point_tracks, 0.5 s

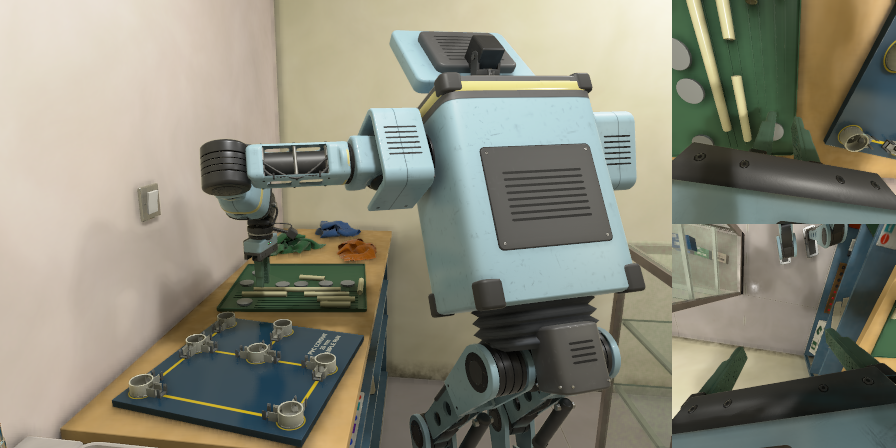R 468 -88 1398, 2 97 23, -97 7 -23, 110. L -197 153 1300, 1 98 22, -28 21 -94, 23. Base. Camera 1249, -2 -97 -23
0: (499.2, 150.8, 1.370)
1: (516.5, 191.3, 1.413)
2: (476.4, 193.8, 1.383)
10: (259.9, 236.5, 1.274)
11: (258.5, 282.3, 1.280)
12: (265.2, 277.1, 1.320)
base: (0.000, 0.000, 0.000)

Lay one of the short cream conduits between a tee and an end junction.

10: (287.6, 226.4, 1.383)
11: (286.3, 268.7, 1.389)
12: (291.5, 264.3, 1.429)
